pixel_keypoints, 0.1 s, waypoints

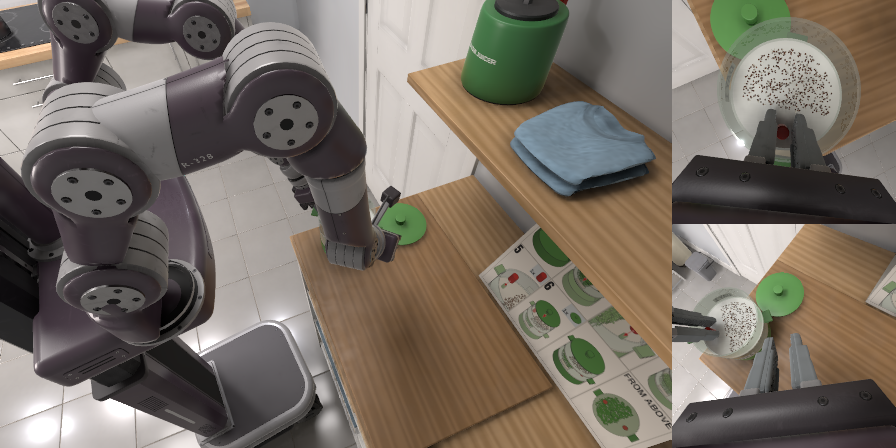R 92 27 749, 31 -2 95, 90 32 -29, 18. L -10 -27 916, 46 61 65, -23 79 -57, 21. Base. Camera 838, -5 -60 -80

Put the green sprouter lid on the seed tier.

R530523502527509508561526495 L471434499 B500500500
